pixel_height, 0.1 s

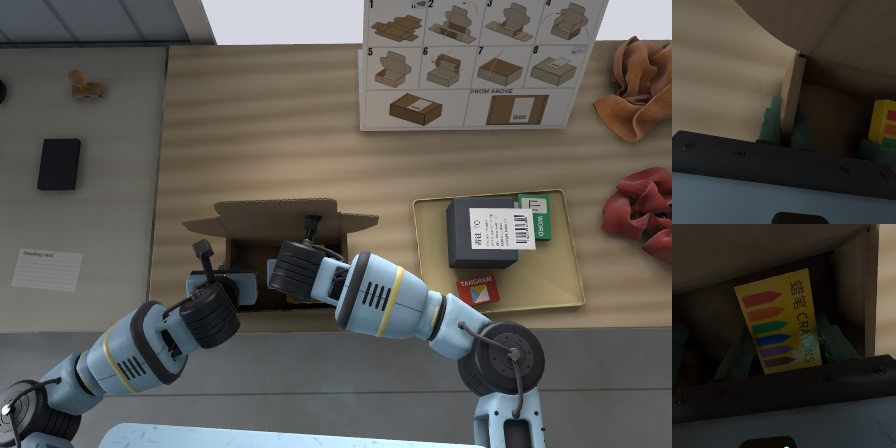R -57 976 173, 0 99 14, 100 0 2, 70. L -196 989 194, -3 84 53, 100 1 3, 9. Base. Camera 1023, 0 96 27, 100 0 0

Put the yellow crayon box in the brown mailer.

R306277024500500500497 L231265033500500501497 B500500500
